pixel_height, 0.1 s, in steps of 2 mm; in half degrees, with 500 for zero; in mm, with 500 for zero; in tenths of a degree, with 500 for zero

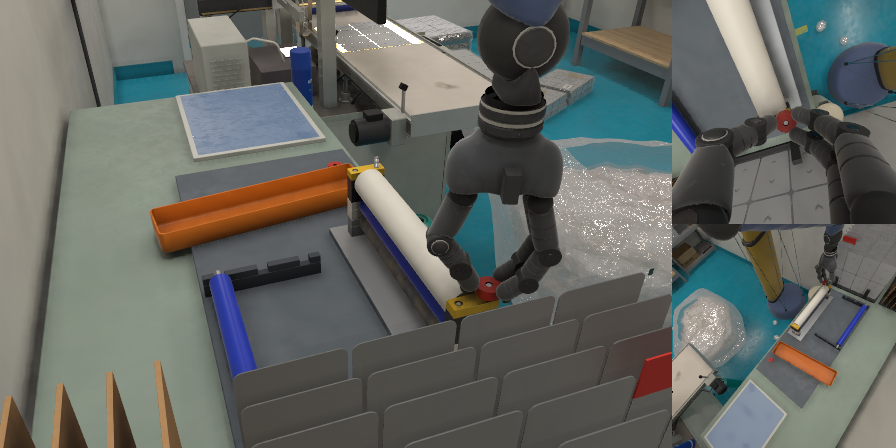R 160 410 523, 0 100 0, 100 0 -8, 16, tips 0 -20 176, 15 19 177, -15 18 177. Base. Camera 1442, -1 54 84, 100 2 0

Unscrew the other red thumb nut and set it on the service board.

R487276516500453501485t500510496i500494498m500495498 B500500500
